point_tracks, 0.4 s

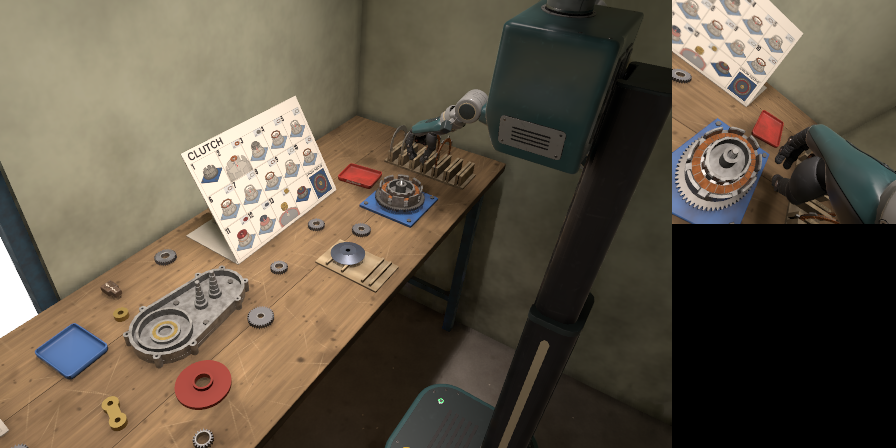R 236 -194 1469, -10 75 65, -81 -44 38, 14, tips 15 33 124, 23 62 125, 6 62 125, -10 40 66, -21 39 59. Base. Camera 861, 2 -79 -61
0: (426.4, 118.6, 1.391)
1: (422.5, 157.9, 1.462)
2: (412.1, 153.3, 1.475)
3: (0.015, 0.033, 0.124)
4: (0.023, 0.062, 0.125)
5: (0.006, 0.062, 0.125)
6: (-0.010, 0.040, 0.066)
7: (-0.021, 0.039, 0.059)
base: (0.000, 0.000, 0.000)

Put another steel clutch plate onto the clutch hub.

0: (420.4, 109.3, 1.414)
1: (421.3, 149.5, 1.479)
2: (410.2, 145.8, 1.495)
3: (0.015, 0.031, 0.125)
4: (0.023, 0.062, 0.126)
5: (0.006, 0.063, 0.126)
7: (-0.021, 0.039, 0.060)
